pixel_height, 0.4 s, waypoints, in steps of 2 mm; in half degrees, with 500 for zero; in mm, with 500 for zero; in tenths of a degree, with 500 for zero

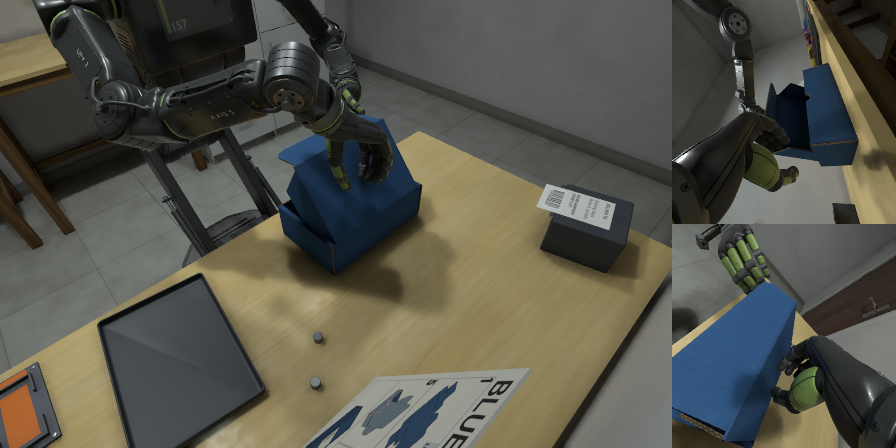R 13 401 524, 5 99 -14, 74 5 67, 26, tips 15 26 124, 21 67 125, 4 67 125, -13 68 121, -27 70 109. L 41 435 725, 59 21 -78, 69 36 63, 37, tips 15 -21 124, 21 -73 125, 4 -73 125, -13 -73 122, -28 -75 109. Base. Camera 1327, -3 70 72, 100 5 0

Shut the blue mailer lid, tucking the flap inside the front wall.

R355179461500500501501t500500500i500501500m500500500l500500500 L357107474483469561499t500500500i500500500m500501500r500500500l500500500 B500500500
